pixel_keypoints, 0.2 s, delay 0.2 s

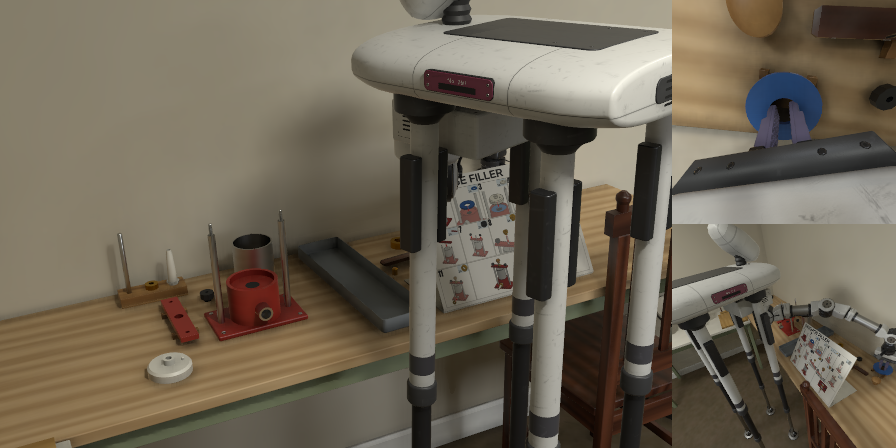R 443 -44 2312, 5 92 38, -72 30 -63, 16. Base. Camera 894, -5 -92 -38

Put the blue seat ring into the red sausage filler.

R654407497658464499649470496
